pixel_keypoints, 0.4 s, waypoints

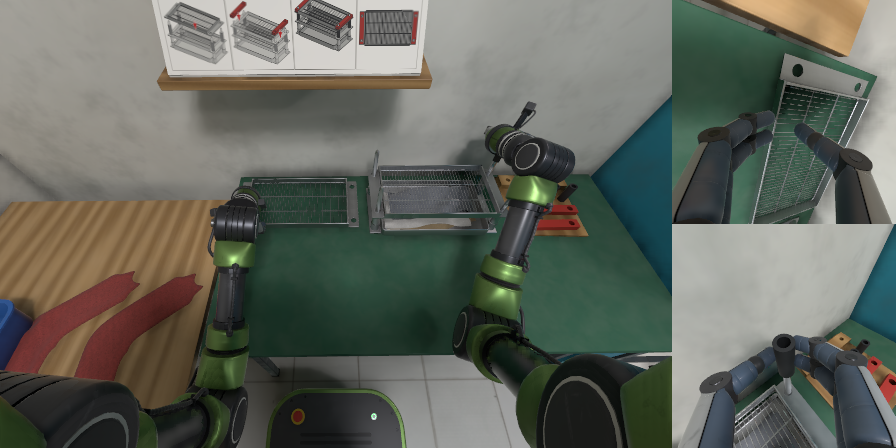R 437 -221 749, 52 -33 79, 82 46 -35, 15, tips 0 -16 145, 12 16 146, -12 17 146. L -214 -17 812, -5 22 97, -15 -97 21, 22, tips 0 20 146, 12 -18 147, -12 -19 146. Base. Head 0 55. Camera 1509, 0 -57 -82

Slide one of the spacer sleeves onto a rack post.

R665383516666372510674375517t500508498i500493498m500491497 L411471500420476501422502499t500500500i500500500m500500500 B500500500
